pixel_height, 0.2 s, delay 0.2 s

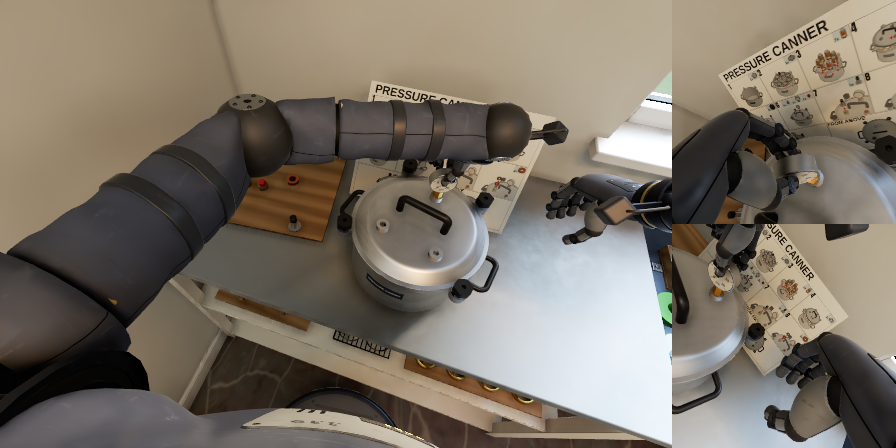R 381 451 293, 0 100 0, -7 0 100, 34, tips 16 22 124, 21 71 125, 4 72 125, -13 72 121, -28 74 109. L 214 477 430, 0 100 0, 11 0 -99, 13, tips 13 -31 124, 29 -57 125, 10 -60 125, -10 -40 62, -21 -40 56. Base. Head 12 57. Camera 728, 0 84 55, 100 0 0

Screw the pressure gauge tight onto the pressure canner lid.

R562224277500500500501t500500500i500501500l500500500 L442175246500526501487t509458478i491518492m495523487r500500497l500500498 B500500500
